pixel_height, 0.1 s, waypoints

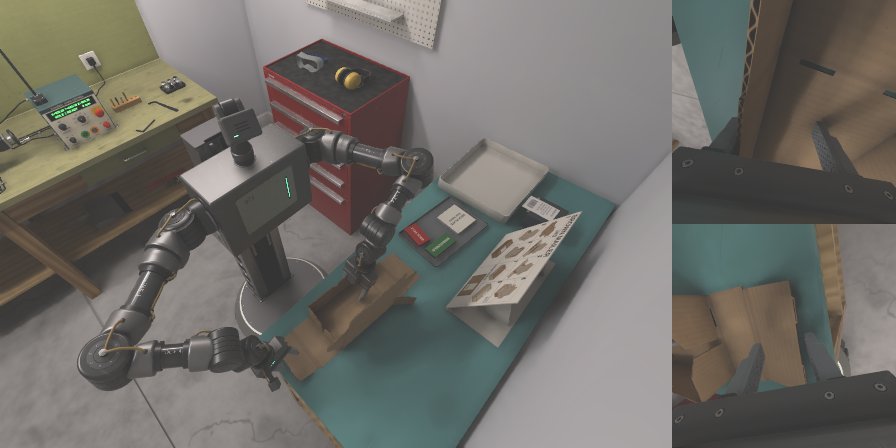R -180 1064 316, 38 90 20, -66 41 -63, 50. L 21 1078 553, -28 95 -17, 70 8 -71, 71. Base. Camera 1098, -3 79 62, 100 3 0

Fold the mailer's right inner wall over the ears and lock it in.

R288359033499500501500 L352290012503500502501 B500500500
